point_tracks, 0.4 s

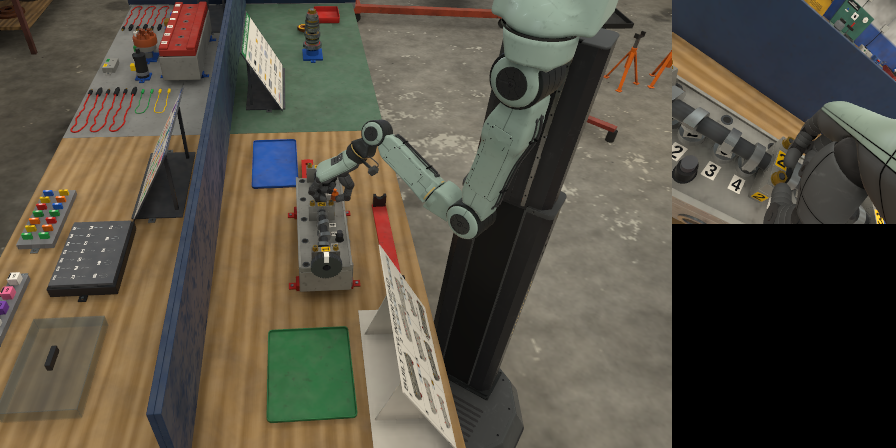R -15 -68 1650, -2 74 67, -100 -2 -1, 11, tips 22 35 128, 23 78 131, 8 52 89, -14 48 79. Base. Camera 1247, 2 -74 -67
0: (330.7, 167.8, 1.570)
1: (335.3, 200.3, 1.650)
2: (324.8, 200.2, 1.650)
3: (0.022, 0.035, 0.128)
4: (0.023, 0.078, 0.131)
5: (0.008, 0.052, 0.089)
6: (-0.014, 0.048, 0.079)
base: (0.000, 0.000, 0.000)

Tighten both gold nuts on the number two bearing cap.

0: (334.6, 149.9, 1.529)
1: (343.1, 184.3, 1.610)
2: (324.4, 184.0, 1.609)
3: (0.018, 0.017, 0.138)
4: (0.020, 0.094, 0.139)
5: (0.008, 0.052, 0.090)
